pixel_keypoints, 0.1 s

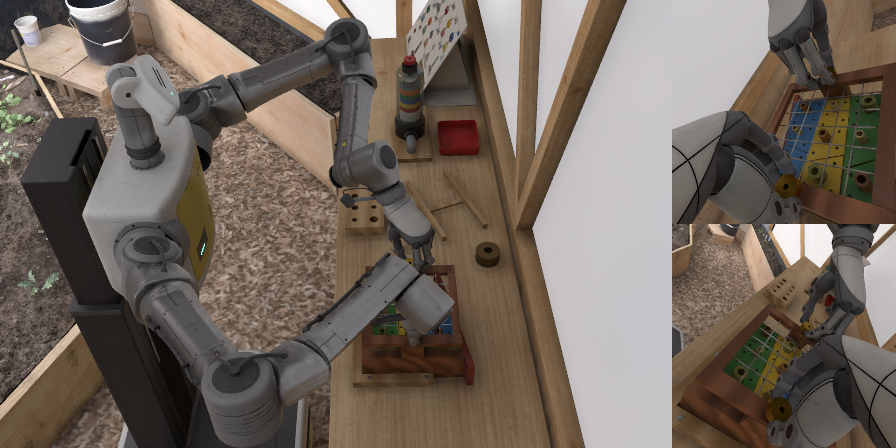R 149 212 1411, 7 74 67, 5 -67 74, 19, tips 16 34 133, 27 69 135, 7 69 135, -11 44 67. L 155 81 1547, 7 71 70, -69 -47 55, 20, tips 16 -33 133, 25 -69 135, 7 -69 135, -11 -44 66. Base. Camera 1268, -7 -72 -69

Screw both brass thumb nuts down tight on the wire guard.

R575601498573669504577656494t501514495i498490497m500492497r500500497 L572493501569548499574560502t500486496i499507498m499508497r500499497 B500500500
